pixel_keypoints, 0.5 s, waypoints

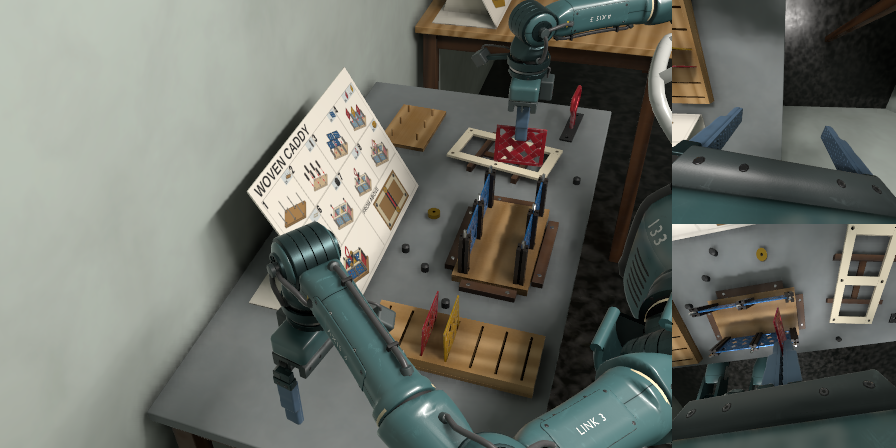R 334 -166 1335, 7 77 63, 29 -62 73, 2. L -17 195 930, 8 77 64, -55 56 -62, 110. Base. Camera 954, -8 -77 -63

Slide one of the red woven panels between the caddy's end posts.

R688277518681367519684360516 L476630500 B500501500
